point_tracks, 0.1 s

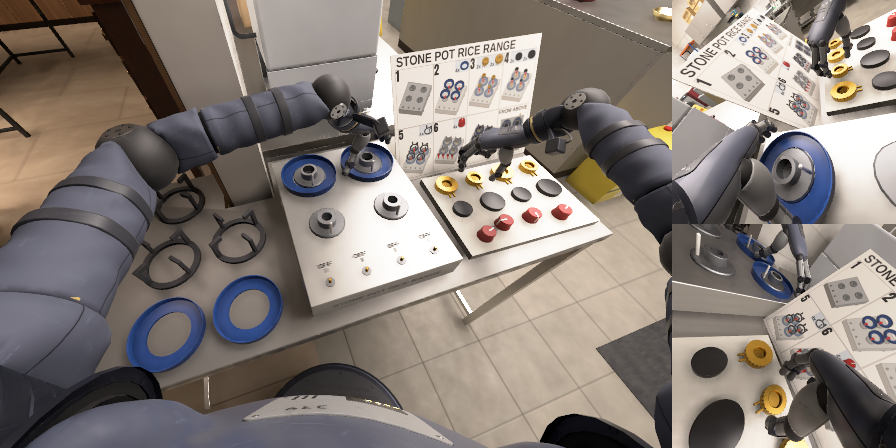R 367 -136 676, 0 58 81, -85 -43 31, 60, tips 15 10 124, 24 85 126, 6 85 125, -10 40 66, -21 39 60. L 77 -164 654, 3 58 81, -67 61 -42, 96, tips 15 33 110, 22 -125 111, 4 -125 113, -12 -122 111, -28 -115 94. Base. Camera 526, 0 -58 -82
0: (501.2, 129.5, 0.578)
1: (493.1, 176.0, 0.663)
2: (461.7, 164.5, 0.688)
3: (0.015, 0.010, 0.124)
4: (0.024, 0.085, 0.126)
5: (0.006, 0.085, 0.125)
6: (-0.010, 0.040, 0.066)
7: (-0.021, 0.039, 0.060)
10: (369.3, 112.9, 0.557)
11: (350.8, 169.7, 0.630)
12: (379.6, 145.9, 0.679)
13: (0.015, 0.033, 0.110)
14: (0.022, -0.125, 0.111)
15: (0.004, -0.125, 0.113)
16: (-0.012, -0.122, 0.111)
17: (-0.028, -0.115, 0.094)
base: (0.000, 0.000, 0.000)

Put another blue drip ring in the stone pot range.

0: (501.2, 129.5, 0.578)
1: (493.1, 175.9, 0.663)
2: (461.7, 164.4, 0.688)
5: (0.006, 0.084, 0.125)
7: (-0.021, 0.038, 0.060)
10: (366.6, 105.2, 0.536)
11: (347.1, 164.5, 0.610)
12: (378.3, 141.0, 0.657)
13: (0.015, 0.035, 0.107)
14: (0.022, -0.129, 0.108)
15: (0.004, -0.130, 0.109)
16: (-0.012, -0.129, 0.106)
17: (-0.030, -0.123, 0.086)
